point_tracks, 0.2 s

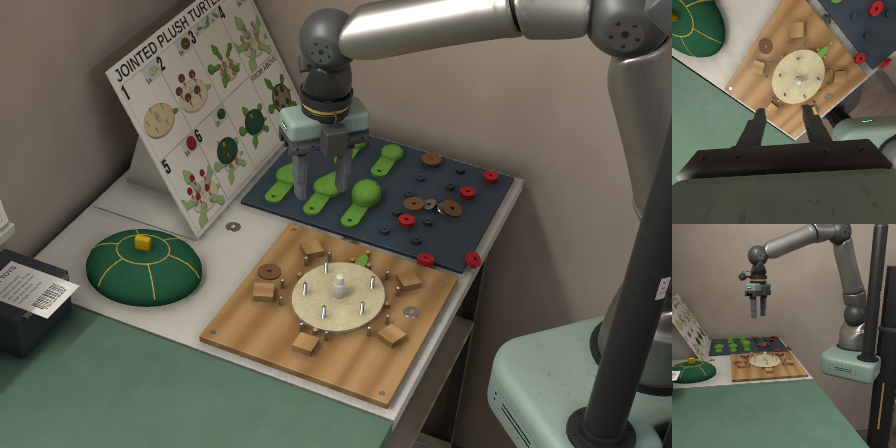R -21 -53 1531, -6 79 61, 92 -19 33, 49. Base. Camera 1104, 6 -79 -61
0: (324.4, 109.1, 1.458)
1: (296.2, 188.6, 1.519)
2: (343.0, 179.8, 1.542)
base: (0.000, 0.000, 0.000)

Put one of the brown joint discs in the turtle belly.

0: (309.8, 128.7, 1.496)
1: (282.6, 205.4, 1.558)
2: (328.5, 196.5, 1.581)
